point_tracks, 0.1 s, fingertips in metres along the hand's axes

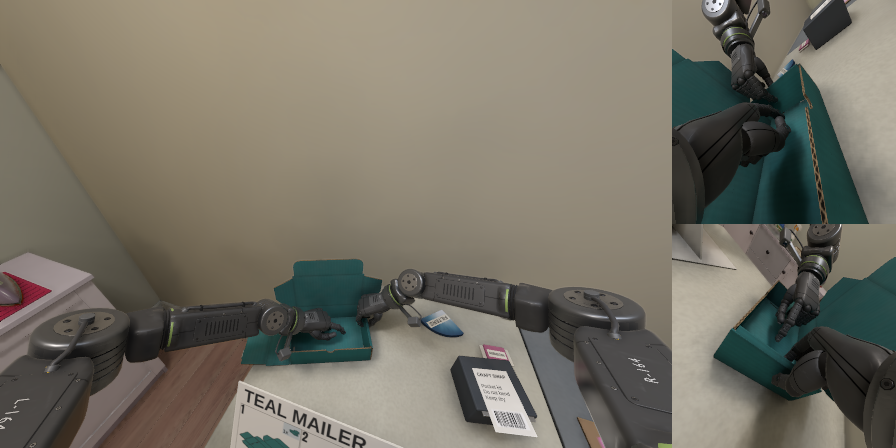R 85 291 651, -10 82 56, -99 -12 -1, 0, tips 12 30 104, 14 48 103, 5 39 51, -8 36 47, -19 35 43. L -31 322 639, 19 77 61, -91 37 -18, 0, tips 28 -66 79, 24 -93 101, 5 -34 54, -8 -32 49, -18 -32 47. Base. Camera 1450, 0 -83 -56
0: (372.5, 297.0, 0.584)
1: (367.9, 323.6, 0.651)
2: (360.9, 322.9, 0.651)
3 thumb: (0.012, 0.030, 0.104)
4 index: (0.014, 0.048, 0.103)
5 middle: (0.005, 0.039, 0.051)
6 ring: (-0.008, 0.036, 0.047)
7 little: (-0.019, 0.035, 0.043)
10: (313.7, 313.9, 0.566)
11: (320.9, 337.5, 0.637)
12: (327.4, 334.3, 0.641)
13 thumb: (0.028, -0.066, 0.079)
14 index: (0.024, -0.093, 0.101)
15 middle: (0.005, -0.034, 0.054)
16 ring: (-0.008, -0.032, 0.049)
17 little: (-0.018, -0.032, 0.047)
base: (0.000, 0.000, 0.000)

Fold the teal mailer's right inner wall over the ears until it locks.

0: (372.6, 296.9, 0.584)
1: (367.8, 323.7, 0.651)
2: (360.9, 322.9, 0.651)
3 thumb: (0.016, 0.060, 0.088)
4 index: (0.019, 0.022, 0.088)
5 middle: (0.005, 0.038, 0.053)
7 little: (-0.018, 0.035, 0.043)
10: (320.9, 317.3, 0.577)
11: (329.4, 339.4, 0.650)
12: (335.6, 336.1, 0.652)
13 thumb: (0.028, -0.065, 0.080)
14 index: (0.024, -0.092, 0.101)
